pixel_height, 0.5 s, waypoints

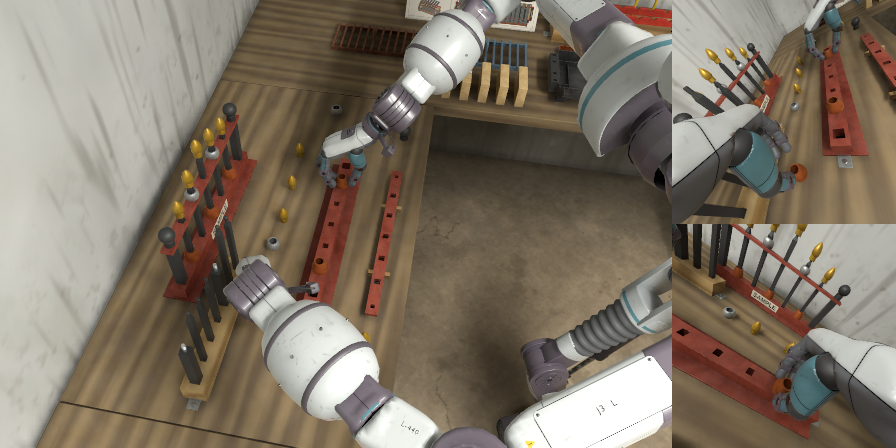R 11 1115 1056, 0 100 -1, -98 0 19, 24, tips 22 35 153, 34 79 155, 9 80 155. L -154 1098 690, -1 100 0, 32 1 -95, 33, tips 21 -32 153, 34 -85 154, 9 -85 154. Camera 1172, 0 77 63, 100 0 0

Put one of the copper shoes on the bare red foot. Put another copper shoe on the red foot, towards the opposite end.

R341177057501499500504t500498500i500502500m500502500 L264314029500500500500t500499500i500501500m500500500
